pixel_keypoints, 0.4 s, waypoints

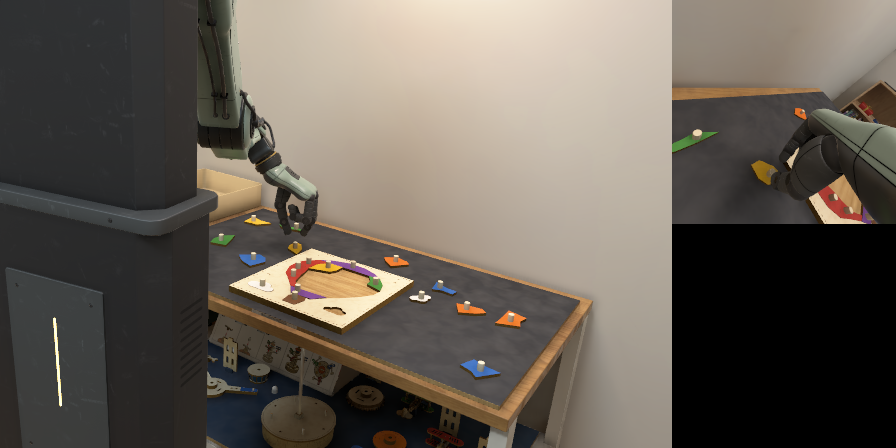R -96 12 1549, -8 94 32, 99 10 -5, 8, tips 20 37 149, 21 76 150, 8 52 89, -13 48 79. Base. Camera 579, 8 -94 -32

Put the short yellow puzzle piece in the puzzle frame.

R461452506455522506463523506t500500500i500500500m500500500r500500500
